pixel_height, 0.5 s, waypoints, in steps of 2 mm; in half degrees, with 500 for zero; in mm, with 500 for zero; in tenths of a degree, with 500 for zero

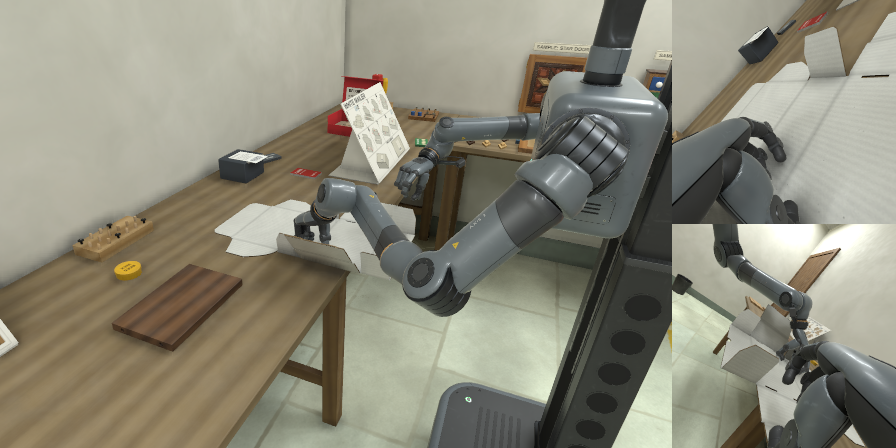R 221 557 1207, -32 89 -32, -62 -45 -64, 30, tips 17 14 108, 27 78 109, 6 44 75, -13 40 67. L -47 613 1016, 0 100 1, 63 1 -78, 28, tips 17 -16 108, 27 -76 109, 6 -44 75, -13 -40 67. Base. Camera 1395, 1 47 88, 100 -2 0

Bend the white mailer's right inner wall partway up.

R402212391488526515500t500500500i500499501m500500500r500500500 L314252383499500499506t499508499i500499501m500500500r500500500 B500500500
